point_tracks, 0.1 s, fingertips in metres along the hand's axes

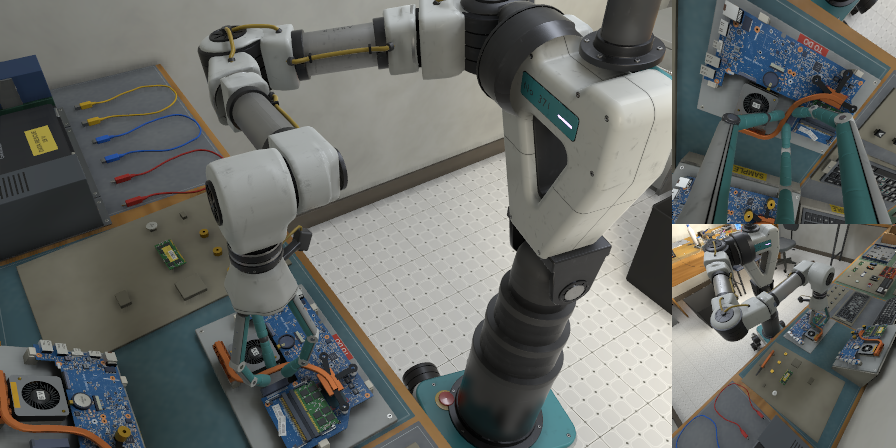R -86 192 749, 1 77 64, 43 58 -69, 16, tips 0 -5 199, 14 12 200, -14 12 200. Base. Camera 694, 0 -74 -68
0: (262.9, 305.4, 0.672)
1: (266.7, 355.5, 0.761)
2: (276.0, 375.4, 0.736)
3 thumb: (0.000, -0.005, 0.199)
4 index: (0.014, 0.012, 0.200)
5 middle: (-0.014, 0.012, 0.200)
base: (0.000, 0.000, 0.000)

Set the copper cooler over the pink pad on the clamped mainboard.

0: (263.2, 307.1, 0.677)
1: (269.5, 361.9, 0.760)
2: (274.8, 373.3, 0.745)
3 thumb: (0.000, 0.002, 0.196)
4 index: (0.014, 0.008, 0.199)
5 middle: (-0.014, 0.008, 0.200)
